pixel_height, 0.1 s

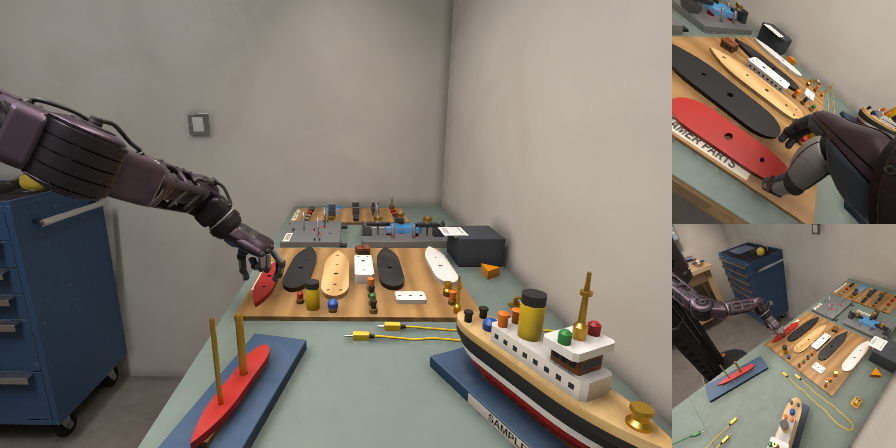R -156 305 750, 2 99 12, 100 -2 -3, 48, tips 12 9 105, 20 70 105, 5 69 105, -8 34 55, -18 33 50. Base. Camera 357, 0 26 97, 100 1 0

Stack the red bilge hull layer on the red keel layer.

R261276046500500500501t500500500i500501500m500501500r500500500l500500500 B500500500
